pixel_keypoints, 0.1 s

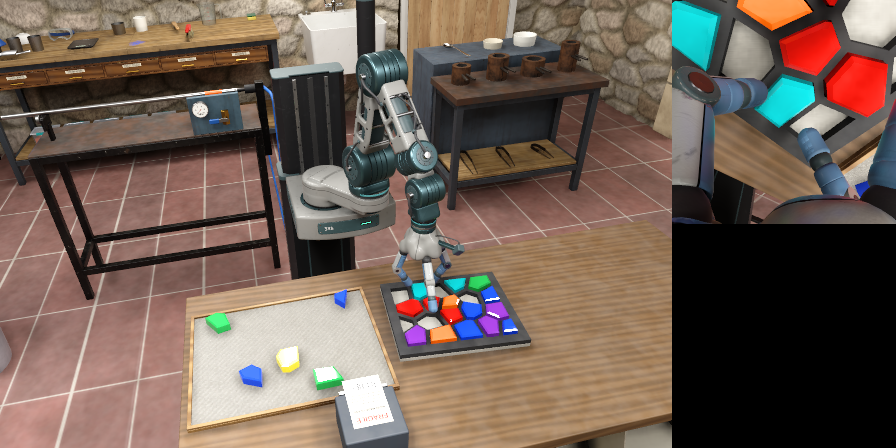R 216 141 1332, 5 83 55, -99 9 -5, 43, tips 0 -31 157, 124 0 138, 0 31 157, -124 0 139. Base. Camera 1729, -5 -83 -55

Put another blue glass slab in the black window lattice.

R583522495596577496567582495t500494500i499500501m500506500r500500500 B500500500
